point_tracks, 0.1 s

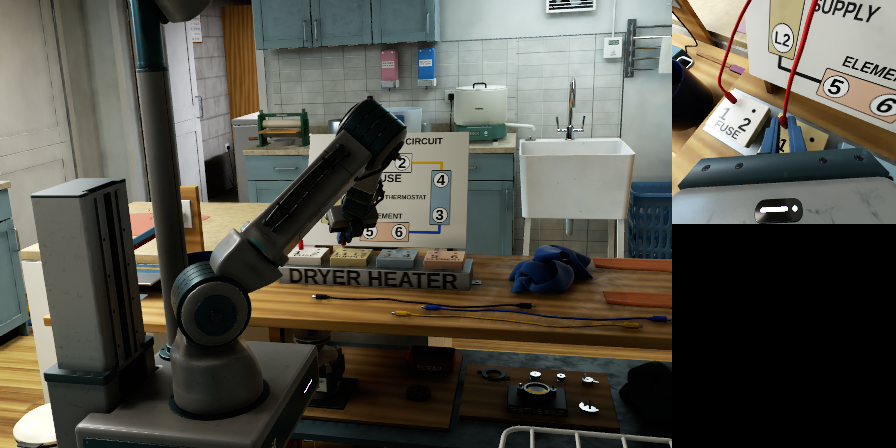R 21 33 1703, -18 51 84, 96 -12 27, 11. Base. Camera 556, -5 -97 -25
0: (353.2, 210.6, 1.602)
1: (337.3, 237.5, 1.699)
2: (349.5, 235.9, 1.707)
base: (0.000, 0.000, 0.000)

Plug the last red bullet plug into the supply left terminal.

0: (354.2, 212.0, 1.602)
1: (339.3, 238.6, 1.700)
2: (349.4, 237.4, 1.707)
